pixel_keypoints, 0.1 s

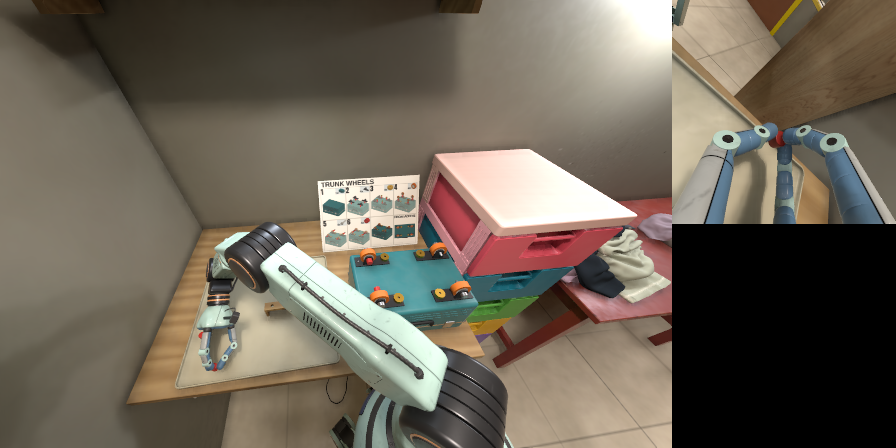R -329 376 599, 8 94 -33, -91 -7 -41, 10, tips 0 -17 147, 6 4 143, -13 8 147. Base. Camera 757, 0 -72 -69

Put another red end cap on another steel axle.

R391621470393692472384694485t500506498i501501500m504493497
